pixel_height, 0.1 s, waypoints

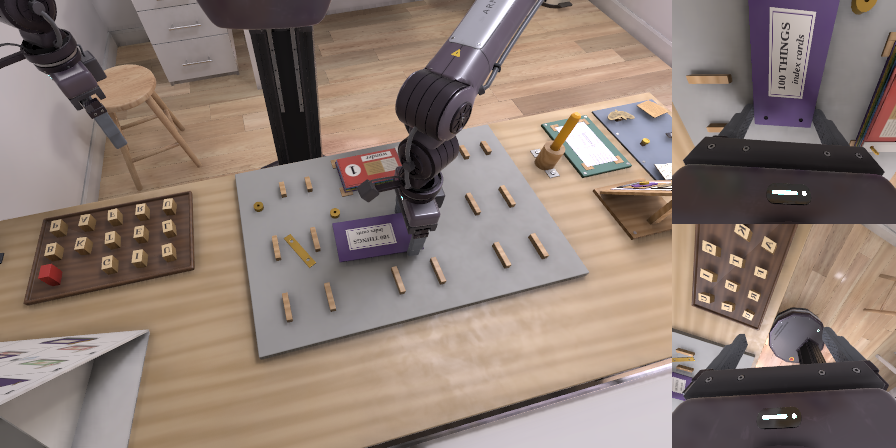R -423 446 508, 0 100 1, -67 0 74, 110. L 123 596 373, 0 100 0, -16 0 99, 85. Base. Camera 629, -2 84 54, 100 2 0

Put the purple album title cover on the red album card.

R103121184500500500500 L408220058500499500495 B499500500
